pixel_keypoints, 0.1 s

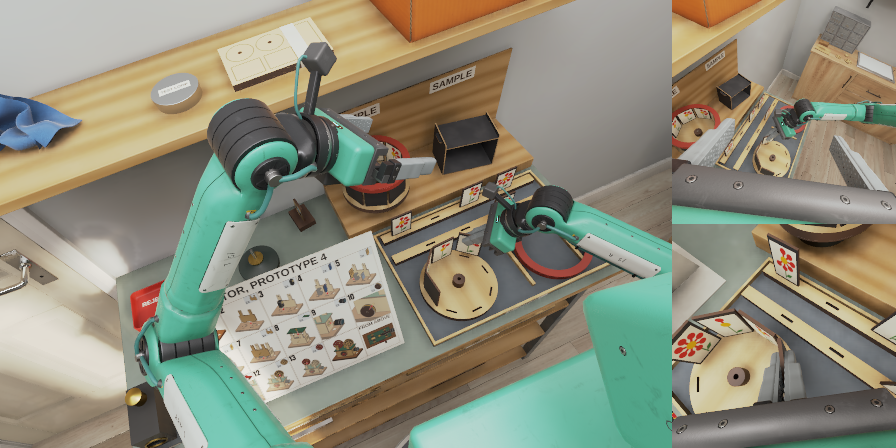R 309 34 971, -46 30 83, 36 -80 48, 3. L 74 -105 548, 75 -14 65, 60 56 -57, 110. Base. Camera 958, -13 -55 -82

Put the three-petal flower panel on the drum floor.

R670498502628526503630518500 L485381500 B500500500
